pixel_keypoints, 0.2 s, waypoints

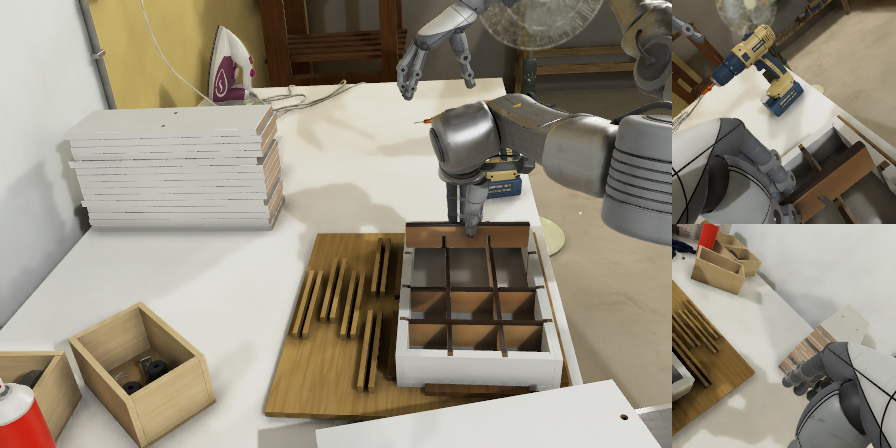R 193 -254 1204, 9 86 50, -99 15 -8, 104, tips 9 -10 133, 25 112 135, 7 113 135, -11 113 131. L 219 3 1052, 8 86 51, -17 52 -84, 1, tips 17 -41 134, 26 -58 135, 6 -58 135, -12 -57 131. Base. Camera 676, -9 -86 -51

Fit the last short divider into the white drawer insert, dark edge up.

R601198500634289500570302500 L638403501635506503636498499t502483494i498510496m500505498r500502499 B500500500
